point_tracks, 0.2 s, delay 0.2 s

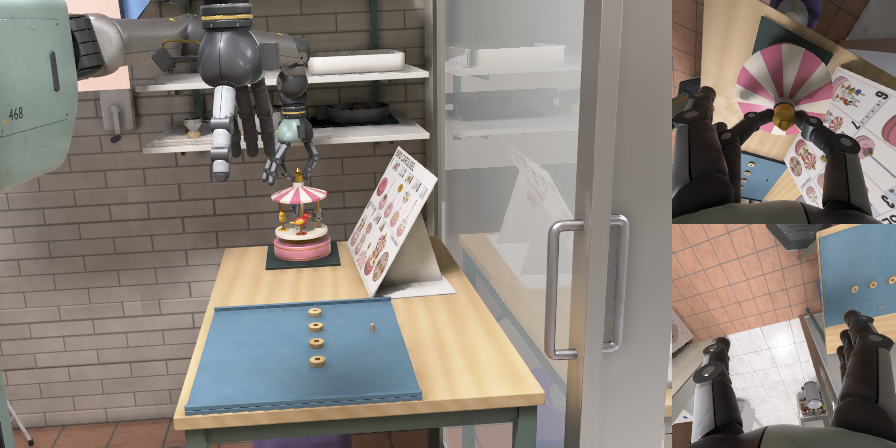R -119 -83 874, 4 96 27, 12 -27 96, 126, tips 0 -75 145, 23 74 147, 0 74 147, -23 74 147. L -98 -126 1845, 5 96 26, 93 -14 35, 19, tips 0 19 144, 23 -81 144, 0 -17 146, -23 -78 145. Base. Camera 591, -4 -96 -27
0: (229.1, 52.8, 0.842)
1: (220.7, 166.1, 0.804)
2: (251.2, 144.4, 0.944)
3: (0.000, -0.075, 0.145)
4: (0.023, 0.074, 0.147)
5: (0.000, 0.074, 0.147)
6: (-0.023, 0.074, 0.147)
10: (294.0, 127.0, 1.814)
11: (304.1, 173.0, 1.852)
12: (289.6, 174.8, 1.838)
13: (0.000, 0.019, 0.144)
14: (0.023, -0.081, 0.144)
15: (0.000, -0.017, 0.146)
16: (-0.023, -0.078, 0.145)
base: (0.000, 0.000, 0.000)

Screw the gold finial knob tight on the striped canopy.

0: (229.5, 51.4, 0.841)
1: (221.3, 164.9, 0.803)
2: (251.7, 143.2, 0.943)
10: (294.4, 126.4, 1.813)
11: (301.2, 173.5, 1.839)
12: (293.2, 173.0, 1.850)
13: (0.000, 0.002, 0.137)
14: (0.023, -0.079, 0.145)
15: (0.000, 0.009, 0.134)
base: (0.000, 0.000, 0.001)
